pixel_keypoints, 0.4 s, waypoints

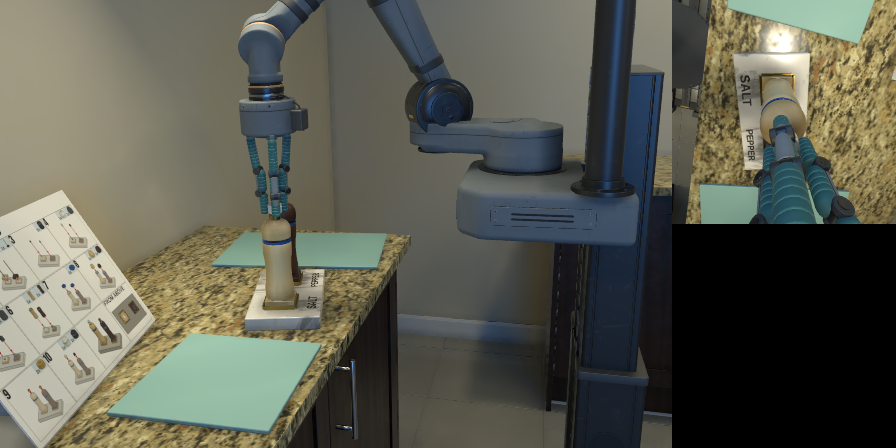R -114 -32 1218, 4 96 28, -75 22 -63, 24. Base. Camera 512, -4 -96 -27

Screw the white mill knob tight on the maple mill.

R434378500448473489429474511 B500500500
